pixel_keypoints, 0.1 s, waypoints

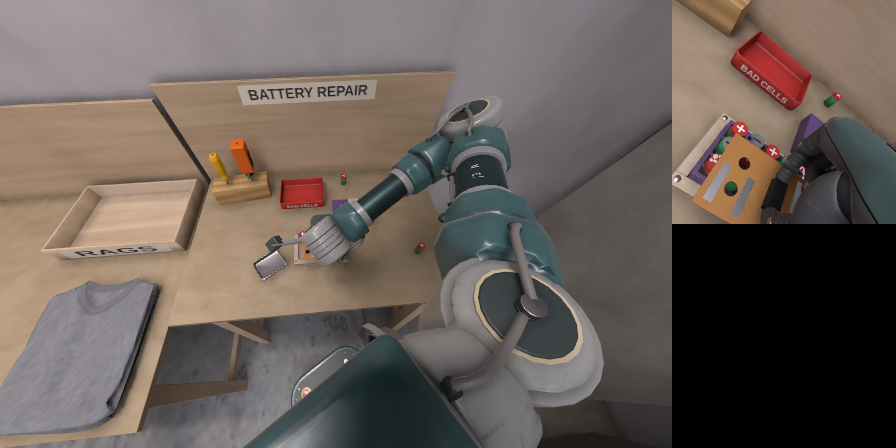R -42 53 629, 1 55 83, -9 -83 55, 15, tips 15 24 124, 16 64 125, 6 44 66, -10 40 58, -22 40 53. Base. Head -35 56. Camera 657, 0 -56 -83

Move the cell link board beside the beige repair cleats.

R469537496475572503474562490t501513497i502486496m500500497r500501499l500501498 B500500500 E501500
